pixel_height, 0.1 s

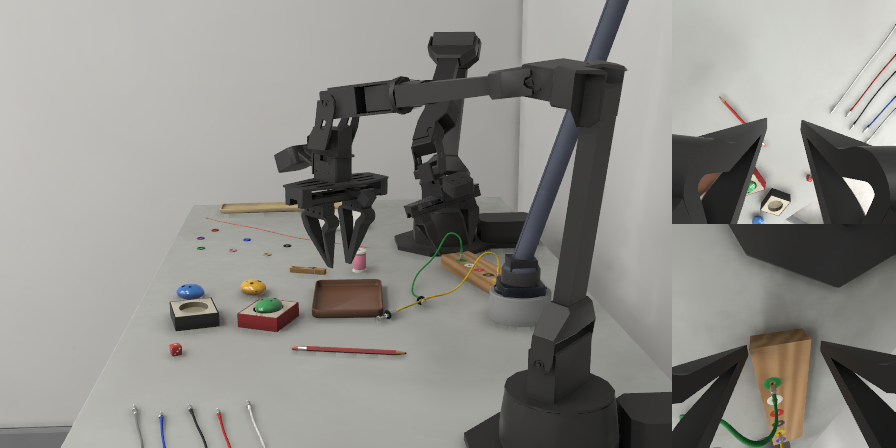R 221 484 1763, 26 96 -12, 91 -20 36, 66. L -5 340 1193, -3 100 -1, -75 -3 -66, 31. Camera 527, -1 24 97, 100 2 0

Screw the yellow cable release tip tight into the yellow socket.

R450232067500500500499 L337255187500500500500
